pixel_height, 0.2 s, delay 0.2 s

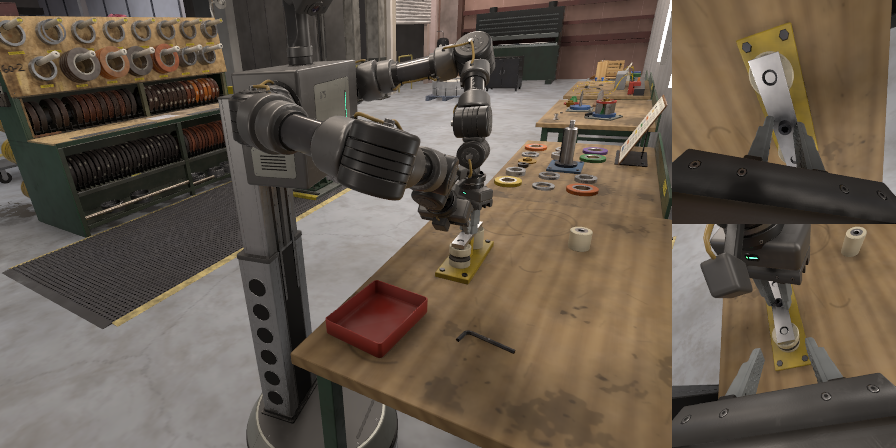R 263 435 943, 39 71 59, 83 0 -55, 56. L 333 488 1047, 0 100 0, -46 0 89, 27. Base. Camera 592, -3 40 92, 100 7 0

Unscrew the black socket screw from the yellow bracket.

R453226157 L467226104500558500473 B500500500
